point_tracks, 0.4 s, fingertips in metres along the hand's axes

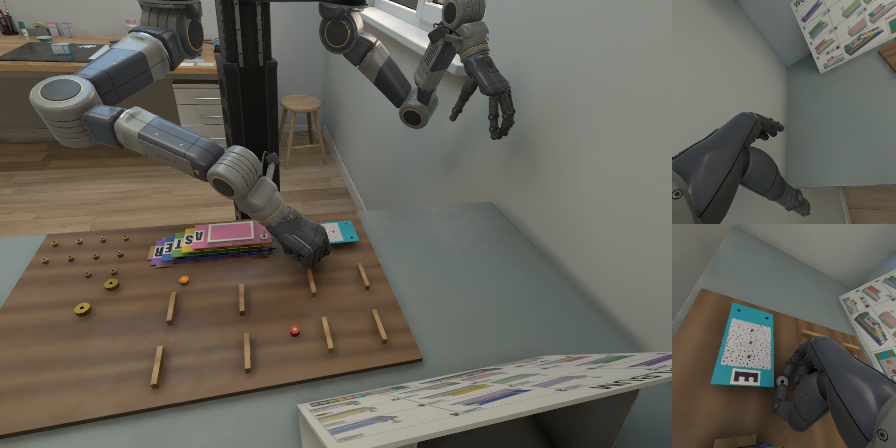R -62 70 712, -6 69 72, 98 18 -9, 4, tips 18 33 106, 18 59 108, 7 43 68, -10 41 61, -21 40 55. L 309 -222 774, -5 80 59, -56 -52 65, 96, tips 15 12 123, 21 -106 124, 4 -106 125, -13 -107 122, -28 -104 102. Base. Camera 1311, 8 -78 -62
0: (304.5, 215.6, 0.626)
1: (299.2, 255.7, 0.713)
2: (310.3, 257.8, 0.711)
3 thumb: (0.018, 0.033, 0.106)
4 index: (0.018, 0.059, 0.108)
5 middle: (0.007, 0.043, 0.068)
6 ring: (-0.010, 0.041, 0.061)
7 little: (-0.021, 0.040, 0.055)
10: (490.4, 66.1, 0.702)
11: (453.0, 115.4, 0.811)
12: (495.5, 132.6, 0.736)
13 thumb: (0.015, 0.012, 0.123)
14 index: (0.021, -0.106, 0.124)
15 middle: (0.004, -0.106, 0.125)
16 ring: (-0.013, -0.107, 0.122)
17 little: (-0.028, -0.104, 0.102)
base: (0.000, 0.000, 0.000)

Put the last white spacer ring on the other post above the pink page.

0: (299.3, 186.8, 0.595)
1: (295.6, 232.4, 0.683)
2: (305.6, 234.6, 0.680)
3 thumb: (0.018, 0.034, 0.105)
4 index: (0.019, 0.056, 0.107)
5 middle: (0.007, 0.043, 0.069)
6 ring: (-0.010, 0.041, 0.060)
10: (490.2, 65.9, 0.702)
11: (452.9, 115.2, 0.811)
12: (495.4, 132.4, 0.736)
